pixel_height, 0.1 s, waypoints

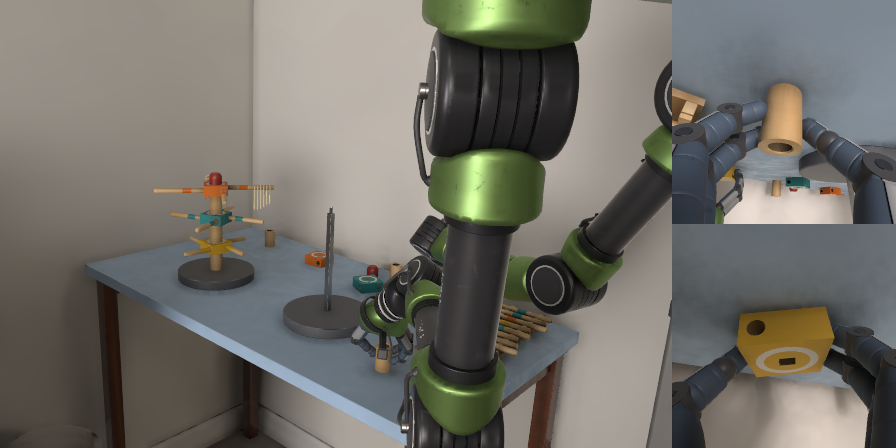R 302 560 1403, 4 85 53, -100 0 9, 53, tips 0 -34 144, 12 37 146, -12 37 147. L 112 546 1093, 9 85 53, -99 0 16, 23, tips 0 20 144, 12 -21 146, -12 -19 146. Base. Camera 582, 1 26 97, 100 -4 0

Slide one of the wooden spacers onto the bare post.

R451301022500501501486t500530489i500472493m500471492 L382351037499500499485t500489496i500509497m500510497
